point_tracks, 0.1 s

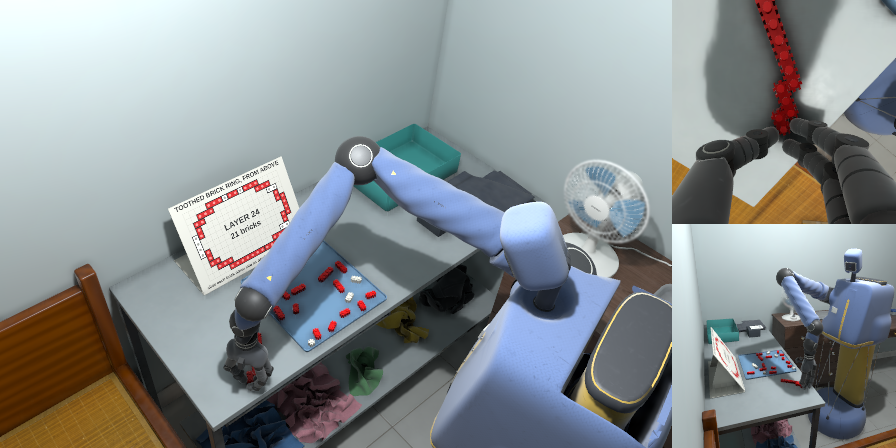R -241 431 1730, -6 72 69, 96 22 -16, 8, tips 0 -18 176, 15 17 178, -15 9 177. Base. Camera 2320, 3 -72 -69
0: (246.4, 353.7, 1.647)
1: (243.4, 377.3, 1.732)
2: (253.0, 380.0, 1.728)
3: (0.000, -0.018, 0.176)
4: (0.015, 0.017, 0.178)
5: (-0.015, 0.009, 0.177)
base: (0.000, 0.000, 0.000)

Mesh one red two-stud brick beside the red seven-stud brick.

0: (246.5, 354.2, 1.648)
1: (244.2, 378.0, 1.733)
2: (252.5, 380.2, 1.729)
3: (0.000, -0.016, 0.176)
4: (0.015, 0.013, 0.177)
